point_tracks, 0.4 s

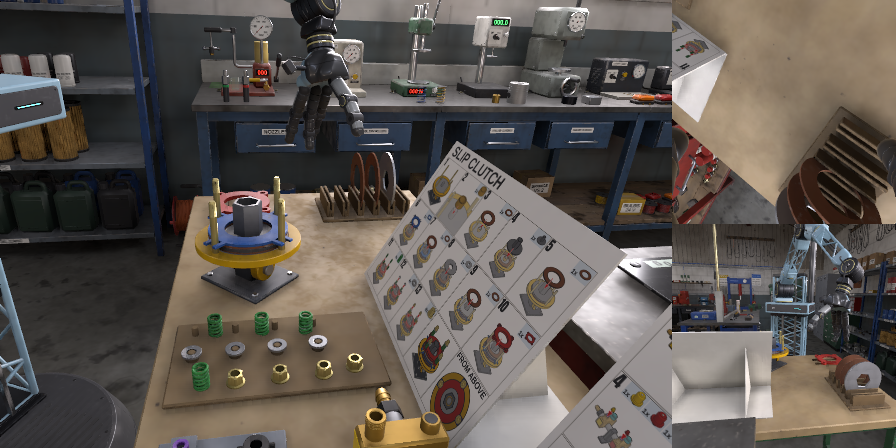R -11 -195 1028, 12 99 6, -59 2 81, 152, tips 0 -90 176, 30 124 157, 0 88 178, -30 125 157. Base. Camera 1308, 4 -91 -41
0: (323.5, 77.3, 1.022)
1: (354.6, 125.5, 0.959)
2: (308.6, 139.7, 1.098)
3: (0.000, -0.090, 0.176)
4: (0.030, 0.124, 0.157)
5: (0.000, 0.088, 0.178)
6: (-0.030, 0.125, 0.157)
base: (0.000, 0.000, 0.000)

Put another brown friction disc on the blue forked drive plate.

0: (347.5, 80.3, 1.070)
1: (366.0, 139.4, 1.039)
2: (344.3, 126.8, 1.194)
3: (0.000, -0.091, 0.175)
4: (0.030, 0.125, 0.158)
6: (-0.030, 0.125, 0.156)
